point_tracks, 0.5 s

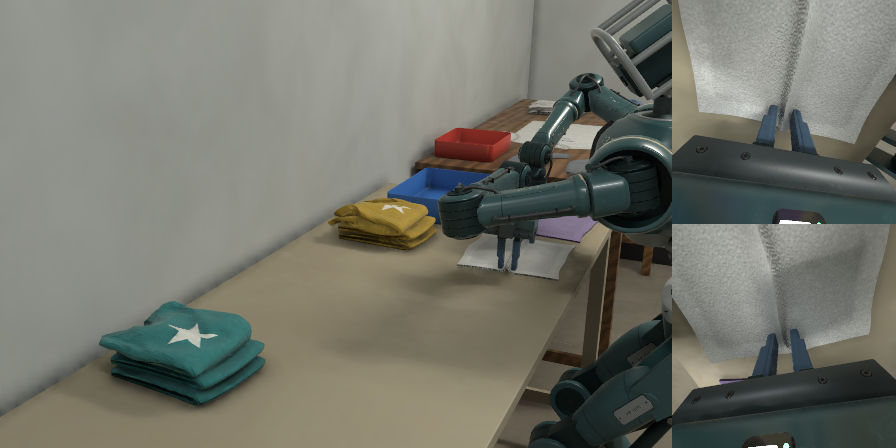R 474 33 2090, -3 96 27, -92 -14 38, 19. L 390 90 1910, 0 94 34, 92 13 -37, 19. Base. Camera 676, 0 -95 -30
0: (530.1, 189.4, 2.058)
1: (533.2, 237.4, 2.083)
2: (517.7, 235.2, 2.098)
10: (510.3, 212.7, 1.869)
11: (515.3, 263.8, 1.903)
12: (498.2, 261.2, 1.917)
base: (0.000, 0.000, 0.000)

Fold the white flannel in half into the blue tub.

0: (529.6, 190.4, 2.058)
1: (531.5, 238.1, 2.085)
2: (519.2, 236.4, 2.097)
10: (510.1, 214.1, 1.870)
11: (513.4, 264.9, 1.905)
12: (499.7, 262.8, 1.917)
